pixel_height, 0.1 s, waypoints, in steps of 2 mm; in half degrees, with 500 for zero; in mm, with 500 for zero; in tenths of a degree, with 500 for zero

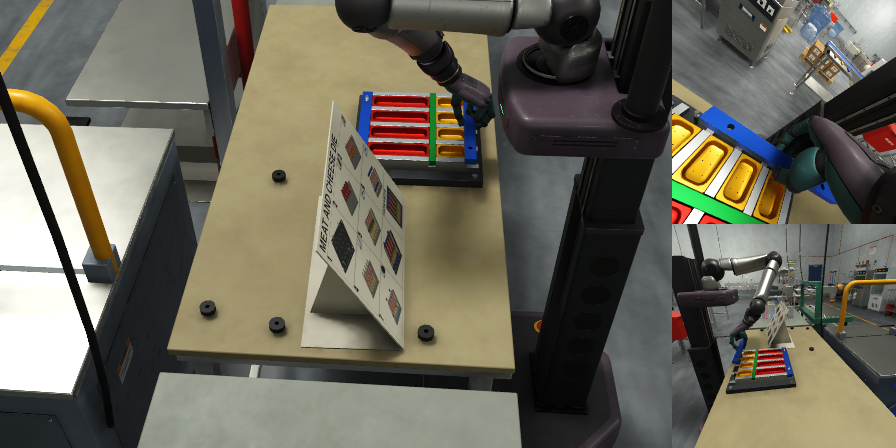R 268 1097 1450, 0 100 0, 100 0 -10, 19, tips 15 29 124, 24 64 125, 6 64 125, -10 43 55, -22 42 50. Base. Camera 2058, -2 70 72, 100 3 0

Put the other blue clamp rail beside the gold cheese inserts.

R473109478502501500486t502522492i499489496m499488495r500500500l500500500 B500499500
